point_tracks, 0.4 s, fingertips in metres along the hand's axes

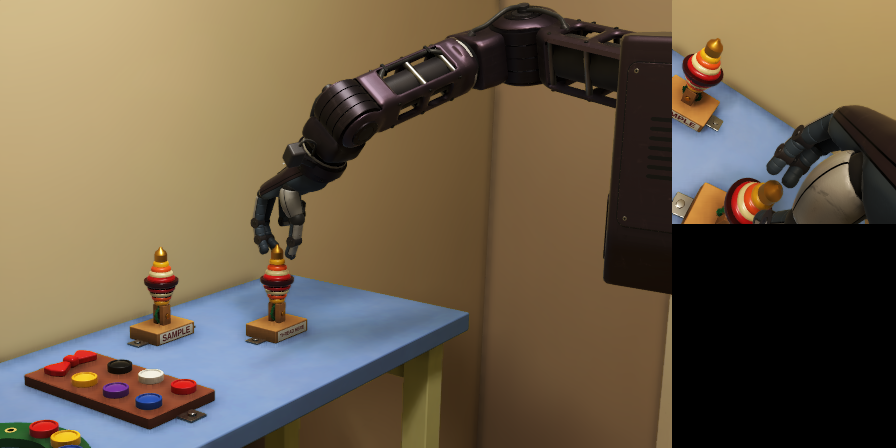R -72 29 1289, -6 98 18, -70 -17 69, 25, tips 12 19 104, 21 57 106, 5 55 102, -8 34 52, -18 34 47. Camera 424, 2 -98 -22
0: (282.0, 150.7, 1.267)
1: (289.4, 249.1, 1.274)
2: (265.9, 242.5, 1.304)
3 thumb: (0.012, 0.019, 0.104)
4 index: (0.021, 0.057, 0.106)
5 middle: (0.005, 0.055, 0.102)
6 ring: (-0.008, 0.034, 0.052)
7 little: (-0.018, 0.034, 0.047)

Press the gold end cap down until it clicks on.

0: (282.2, 142.5, 1.265)
1: (290.0, 241.0, 1.271)
2: (266.2, 234.7, 1.302)
3 thumb: (0.012, 0.020, 0.104)
4 index: (0.020, 0.058, 0.106)
5 middle: (0.005, 0.058, 0.105)
6 ring: (-0.008, 0.034, 0.055)
7 little: (-0.018, 0.033, 0.050)
